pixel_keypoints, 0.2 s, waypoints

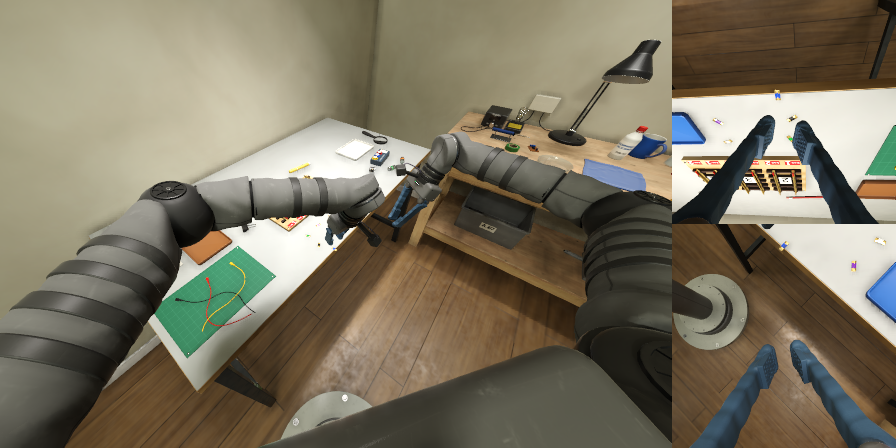R 193 -14 722, -40 71 58, -26 -70 67, 16. L -5 40 704, -25 41 88, -79 44 -43, 22. Camera 627, 0 -69 -72

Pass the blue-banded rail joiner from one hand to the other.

R581448500 L515500564496529546505518551
